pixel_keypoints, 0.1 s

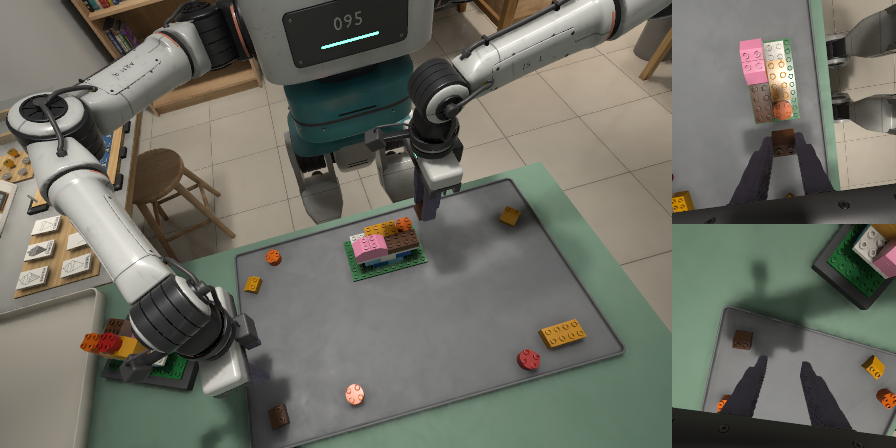R -133 226 583, 15 51 84, -36 -77 53, 47. L 167 -34 661, 15 51 84, -22 -82 54, 30. Base. Camera 1470, -15 -52 -84

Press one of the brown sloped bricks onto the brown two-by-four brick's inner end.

R390677500425731500415672500 L568428470565483462569497486 B500500500
